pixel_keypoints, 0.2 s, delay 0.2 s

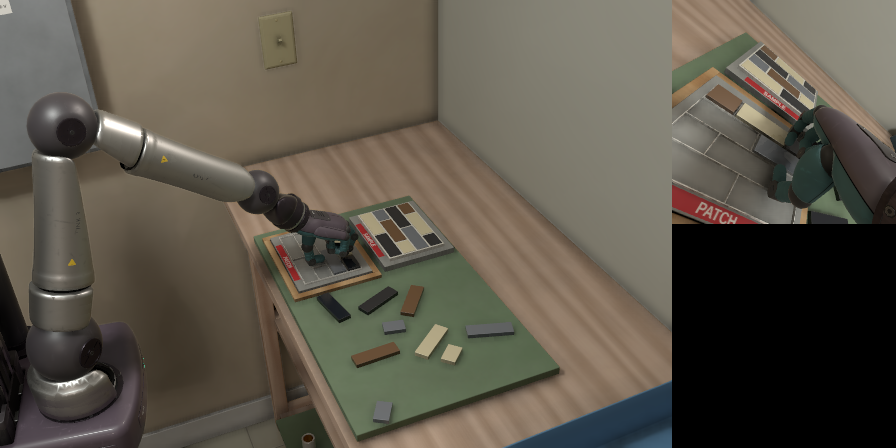R -5 68 1567, 15 81 57, 92 -32 21, 16, tips 17 25 108, 17 67 108, 6 45 63, -10 42 56, -22 41 51. Base. Camera 969, -7 -83 -56

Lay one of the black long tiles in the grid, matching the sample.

R488499454488583455503574456t500500499i500501499m500499510r500498506l501497506 B500500500
